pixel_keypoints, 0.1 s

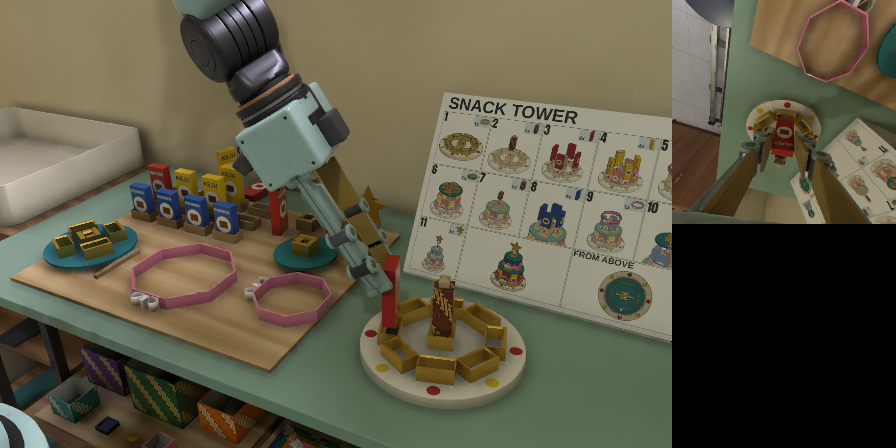R 52 56 828, 52 81 28, 24 -45 86, 39. Camera 551, -4 -89 -45

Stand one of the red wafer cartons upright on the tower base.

R492455504536584505544552500
